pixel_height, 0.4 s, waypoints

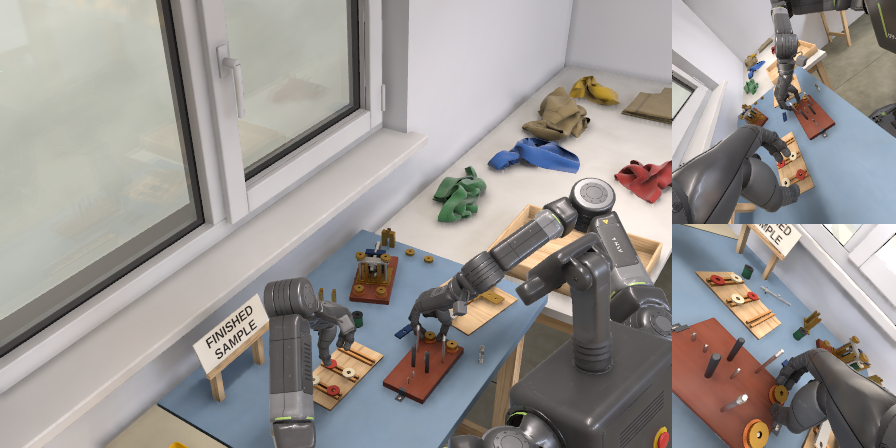R 175 1133 1275, 1 100 1, -91 0 41, 26, tips 15 26 124, 24 67 125, 6 67 125, -10 41 59, -21 39 55. L -36 977 1056, 0 100 0, -55 0 -83, 39, tips 15 -20 125, 24 -74 125, 7 -74 126, -10 -40 66, -22 -39 59. Base. Camera 1167, -2 54 84, 100 4 0

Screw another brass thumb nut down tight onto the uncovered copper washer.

R429333034499425501501t500499500i500501500m500500500r500500503l500500504 L334350191500500500501t500500500i500500500r500500499l500500500 B500500500
